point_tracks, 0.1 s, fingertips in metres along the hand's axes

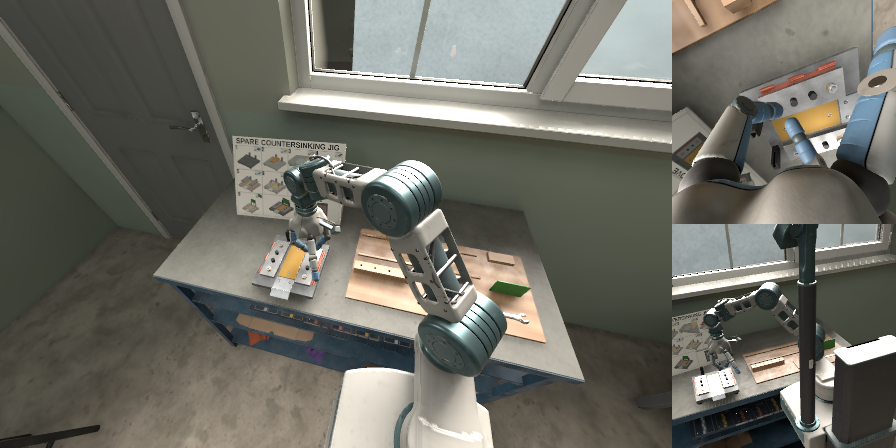R -78 73 793, 1 70 71, -98 14 -12, 11, tips 0 -15 157, 124 0 138, 0 15 157, -124 0 138. Base. Camera 728, 0 -67 -74
0: (306.9, 219.0, 0.707)
1: (315.2, 245.2, 0.795)
2: (305.5, 246.6, 0.791)
3 thumb: (0.000, -0.015, 0.157)
4 index: (0.124, 0.000, 0.138)
5 middle: (0.000, 0.015, 0.157)
6 ring: (-0.124, 0.000, 0.138)
base: (0.000, 0.000, 0.000)

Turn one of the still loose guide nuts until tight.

0: (307.8, 218.0, 0.718)
1: (315.7, 243.0, 0.809)
2: (306.8, 246.7, 0.798)
4 index: (0.123, 0.000, 0.138)
